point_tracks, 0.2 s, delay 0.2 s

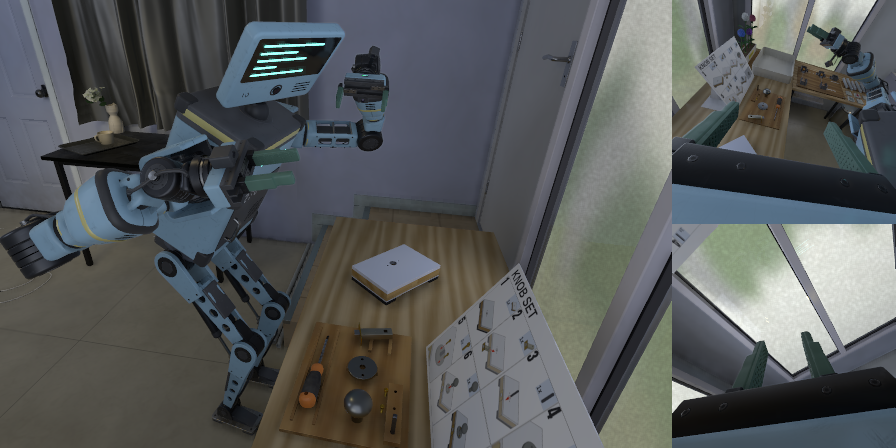R -74 -90 611, 98 -9 -20, 7 -75 65, 44. L 66 -320 1043, -14 76 -64, -99 -11 9, 110. Base. Camera 692, 3 -88 -47
0: (217.7, 173.9, 0.635)
1: (284.6, 179.3, 0.590)
2: (290.6, 152.5, 0.632)
10: (364.1, 80.2, 1.120)
11: (335.7, 101.7, 1.049)
12: (384.0, 105.6, 1.037)
base: (0.000, 0.000, 0.000)

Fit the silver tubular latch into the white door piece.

0: (231.3, 171.9, 0.638)
1: (300.0, 169.3, 0.595)
2: (301.9, 144.4, 0.639)
10: (364.1, 80.3, 1.120)
11: (335.8, 101.7, 1.049)
12: (384.1, 105.7, 1.037)
